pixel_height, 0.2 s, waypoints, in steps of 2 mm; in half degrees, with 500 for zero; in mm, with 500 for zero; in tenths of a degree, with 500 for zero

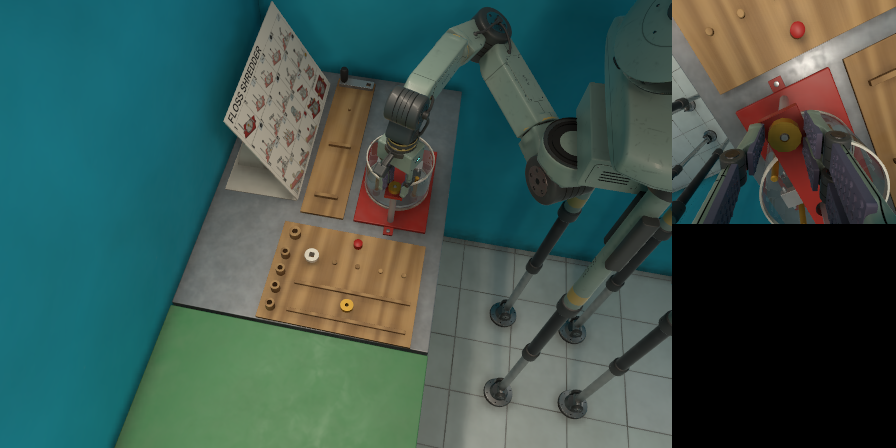R 133 1050 773, 0 100 0, -79 0 62, 36. Base. Camera 2009, 0 84 54, 100 0 0

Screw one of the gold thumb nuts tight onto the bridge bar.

R395183479500441500500 B500500500
